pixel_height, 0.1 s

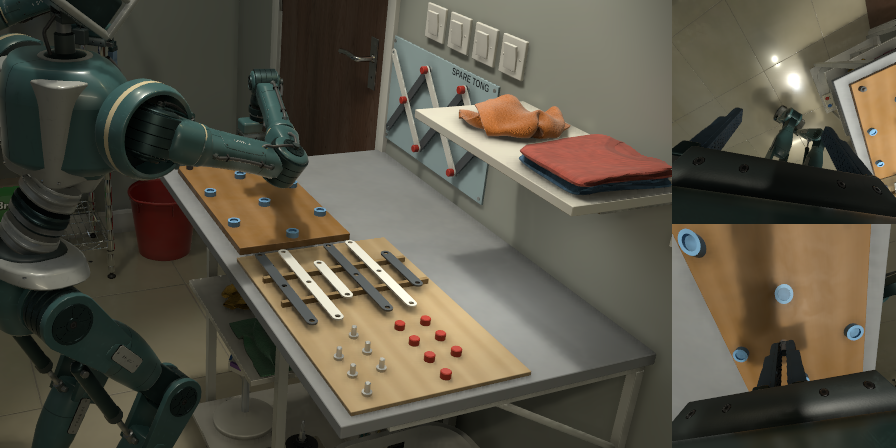R -125 775 1980, 1 100 0, -91 0 -42, 8. L -561 609 2118, 0 100 0, 96 0 -27, 110. Base. Camera 862, 3 42 91, 100 -7 0

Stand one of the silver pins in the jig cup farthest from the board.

R251159088501500500492 L089071253500500500500
